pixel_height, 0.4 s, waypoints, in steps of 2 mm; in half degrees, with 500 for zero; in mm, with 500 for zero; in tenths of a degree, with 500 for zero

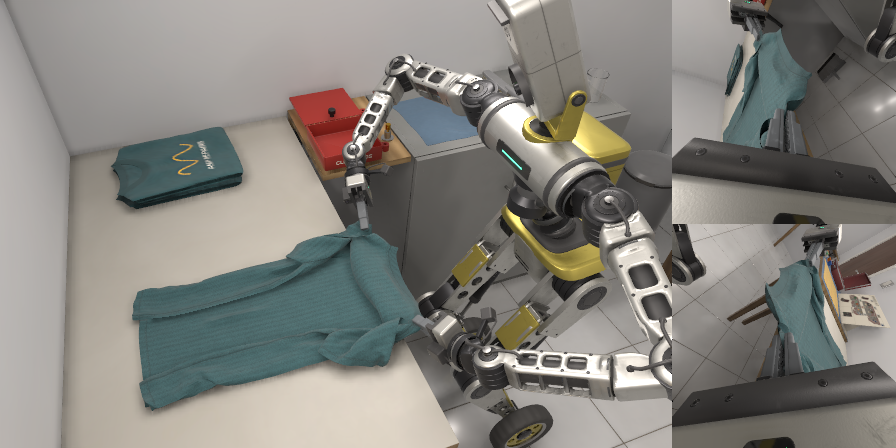R 66 920 987, 11 41 -91, -23 -88 -42, 4. L 172 919 683, -49 41 77, 44 88 -18, 4. Base. Camera 1748, -1 68 73, 100 1 0

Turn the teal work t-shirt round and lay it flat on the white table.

R376226405501510491496 L434323406505491492499 B500500500
